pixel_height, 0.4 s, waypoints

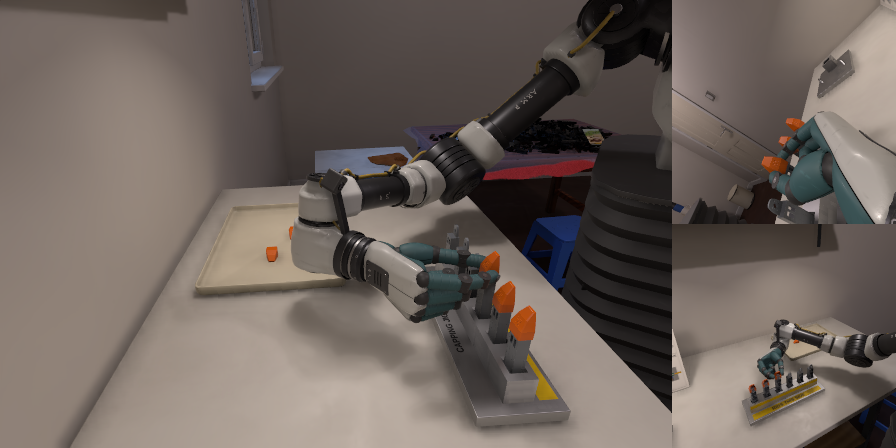R 161 255 384, 100 0 2, 2 1 -100, 7, tips 16 31 124, 16 60 125, 7 45 63, -10 43 56, -22 41 51. Base. Camera 366, -2 44 90, 100 4 0

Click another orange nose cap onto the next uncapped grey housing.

R481278099500500500493t503532486i506469485m500500500r500500500l501499501 B500500500
